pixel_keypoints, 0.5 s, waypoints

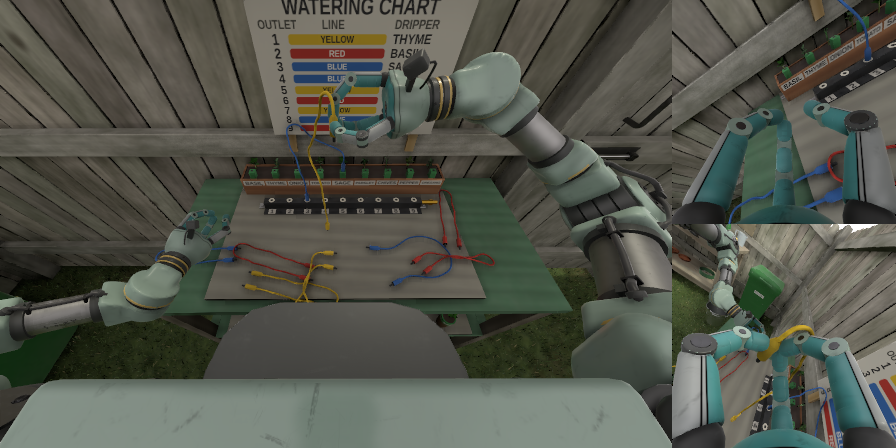R -11 -171 360, -99 12 11, -5 -86 51, 8, tips 0 -26 132, 4 -1 133, -5 -3 133. L -333 -17 606, 9 -64 76, 100 7 -6, 17, tips 0 34 146, 8 -5 147, -6 -3 146. Base. Head 0 53. Camera 636, 0 -60 -80

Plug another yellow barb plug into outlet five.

R571303459493335450492313471t500508497i479491480m521493481 L350538500382490500371489500t500501499i499500499m501500500 B500500500 E500500
